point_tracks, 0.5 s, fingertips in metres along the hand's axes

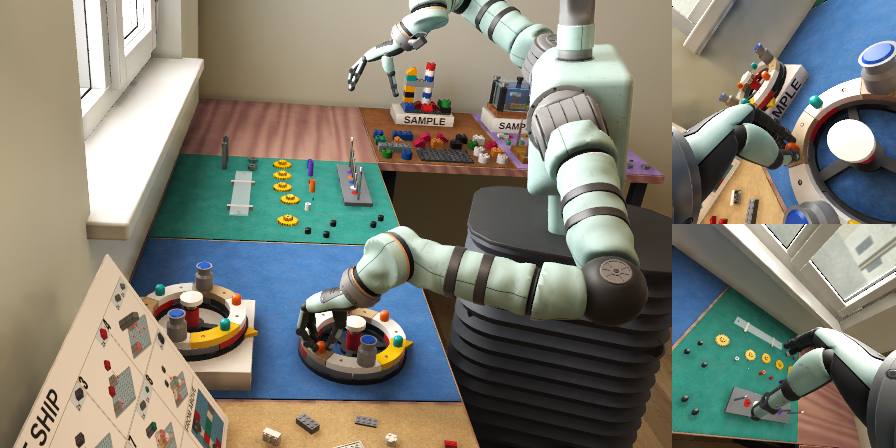R 83 -296 1499, -8 90 43, -96 -18 21, 81, tips 13 -10 103, 18 89 104, 3 90 105. L -23 185 1068, -8 90 43, 98 15 -13, 7, tips 12 -28 105, 19 -47 106, 3 -47 105. Base. Camera 1428, 8 -90 -43
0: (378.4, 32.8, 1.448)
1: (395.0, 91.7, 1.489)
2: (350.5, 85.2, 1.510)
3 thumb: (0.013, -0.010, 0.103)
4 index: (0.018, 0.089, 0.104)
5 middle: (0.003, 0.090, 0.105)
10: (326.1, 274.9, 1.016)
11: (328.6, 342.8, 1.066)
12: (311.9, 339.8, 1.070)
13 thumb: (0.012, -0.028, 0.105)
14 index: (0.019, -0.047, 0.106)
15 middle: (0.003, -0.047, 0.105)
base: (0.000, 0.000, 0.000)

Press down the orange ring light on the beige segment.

0: (378.1, 32.9, 1.448)
1: (394.8, 91.8, 1.489)
2: (350.3, 85.3, 1.510)
10: (325.7, 284.3, 1.021)
11: (326.5, 351.0, 1.072)
12: (314.0, 348.8, 1.074)
13 thumb: (0.015, -0.052, 0.095)
14 index: (0.017, -0.031, 0.099)
15 middle: (0.003, -0.041, 0.102)
